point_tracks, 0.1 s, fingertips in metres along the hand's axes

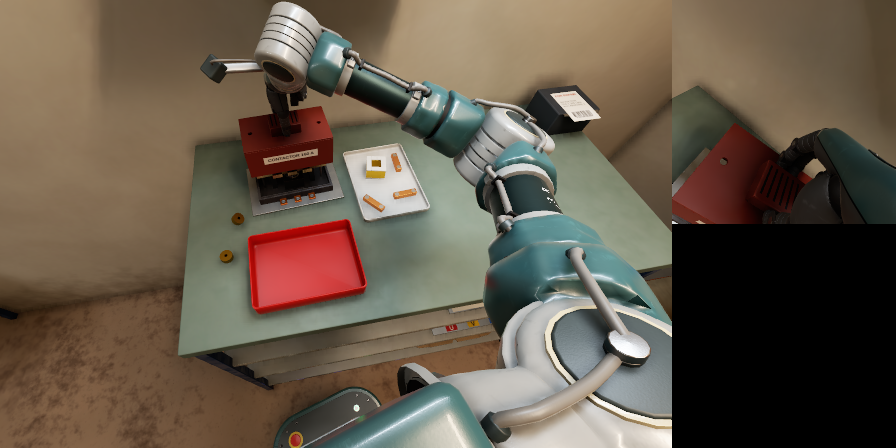R -103 -204 615, 0 54 84, -26 -81 52, 37, tips 15 20 124, 24 72 125, 6 72 125, -10 40 59, -21 40 53. Base. Head -24 57. Camera 605, 0 -54 -84
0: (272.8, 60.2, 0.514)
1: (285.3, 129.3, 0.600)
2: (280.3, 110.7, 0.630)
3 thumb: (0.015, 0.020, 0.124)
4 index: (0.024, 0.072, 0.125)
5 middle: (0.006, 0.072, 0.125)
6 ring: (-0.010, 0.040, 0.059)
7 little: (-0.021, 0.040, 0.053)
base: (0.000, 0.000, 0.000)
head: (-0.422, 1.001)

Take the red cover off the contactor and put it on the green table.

0: (279.9, 42.7, 0.490)
1: (291.3, 114.9, 0.580)
2: (287.1, 100.9, 0.602)
3 thumb: (0.019, 0.061, 0.108)
4 index: (0.022, 0.049, 0.119)
5 middle: (0.005, 0.051, 0.117)
6 ring: (-0.010, 0.041, 0.057)
7 little: (-0.021, 0.040, 0.052)
